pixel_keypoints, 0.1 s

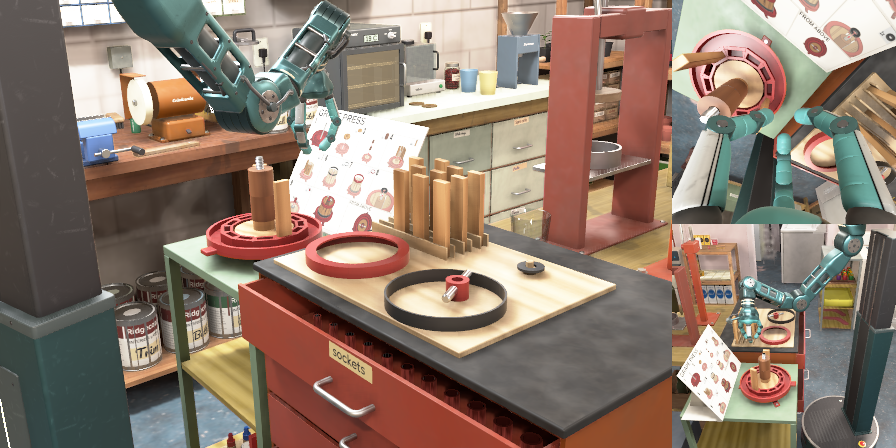R -49 -158 1497, 5 96 29, 66 19 -73, 30, tips 0 -23 153, 20 12 153, -20 12 153. Base. Camera 481, -4 -95 -32

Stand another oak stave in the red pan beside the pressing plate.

R491286473488377474501382474t500499500i500500500m500500500 B500500500
